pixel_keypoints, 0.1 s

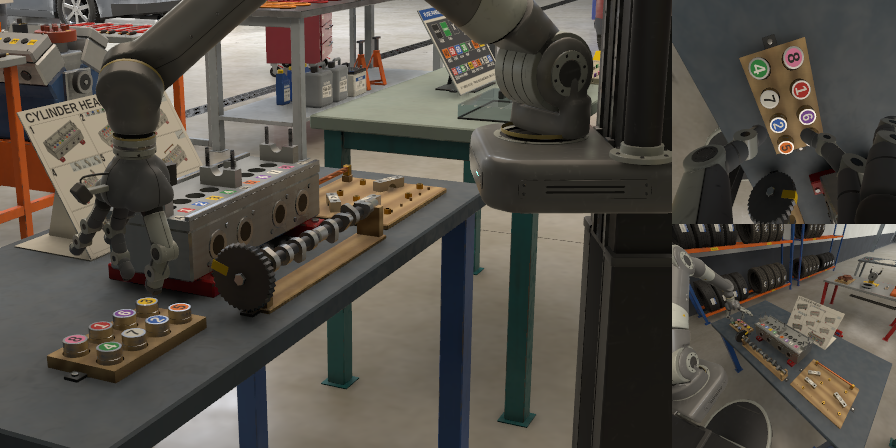R -283 68 1517, -2 95 32, -69 -25 68, 45, tips 0 -35 176, 30 122 159, 0 33 178, -30 124 157. Base. Camera 614, -1 -96 -29

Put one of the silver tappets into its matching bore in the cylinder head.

R313481512327609509306586515t500500501i500504497m500501500r500500500 B500500500
